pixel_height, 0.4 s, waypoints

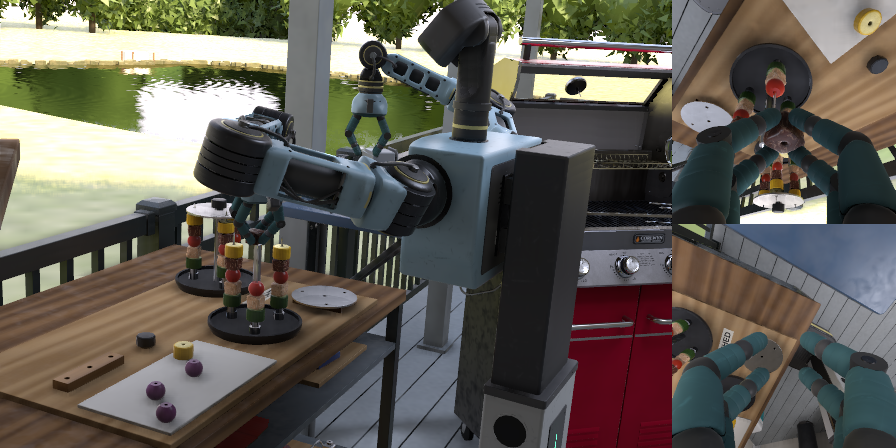R 91 301 1993, 0 100 0, 100 0 -2, 27, tips 19 -22 131, 19 22 131, -19 22 131, -19 -22 131. L -128 403 1544, -12 94 31, -94 0 -34, 5, tips 19 11 130, 19 -10 131, -19 -12 130, -19 12 131. Base. Camera 639, 1 24 97, 100 -6 0

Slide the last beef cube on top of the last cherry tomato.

R366148338500500500501t500500500i500500500m500500500r500500500 L258229234501500500495t500498499i500506498m500505498r500495498 B500500500
